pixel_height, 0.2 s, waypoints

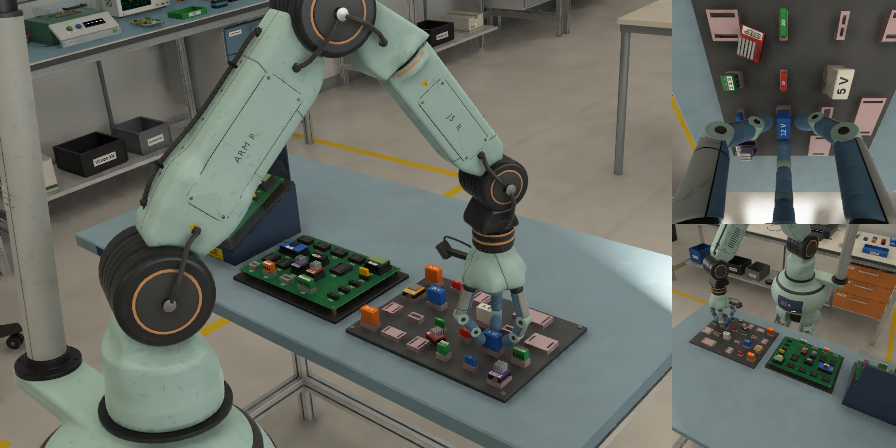R 175 705 1065, 0 100 0, 96 0 28, 29, tips 0 -23 147, 19 11 147, -19 11 147. Base. Camera 740, -4 43 90, 100 9 0

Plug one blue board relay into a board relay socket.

R494332035500500500491t500505500i496498500m505498500 B500500500
